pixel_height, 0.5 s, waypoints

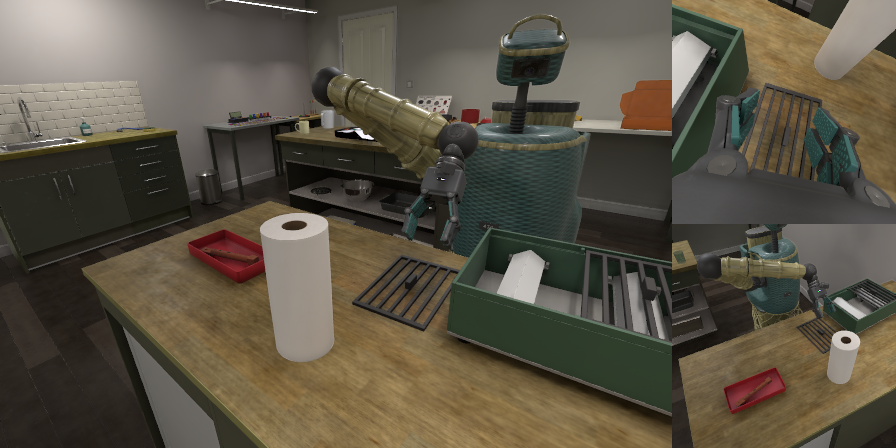R 180 312 655, -39 72 -57, -82 0 57, 71. Camera 453, -2 39 92, 100 4 0

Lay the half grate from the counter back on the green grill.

R414251091500500501500
